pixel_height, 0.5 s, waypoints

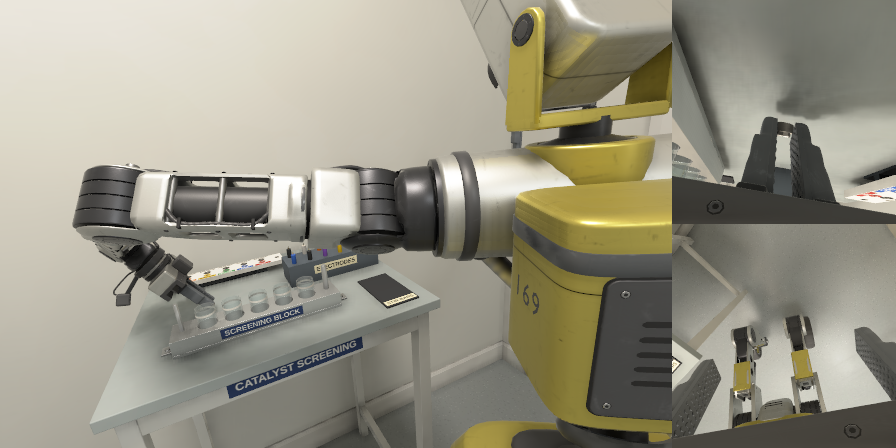R 434 67 637, 0 100 0, 99 0 -17, 110. L -326 317 601, 55 81 23, -37 -1 93, 13. Base. Camera 346, -3 27 96, 99 11 0

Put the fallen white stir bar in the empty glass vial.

R548147279 L208305017500500500496 B500500500
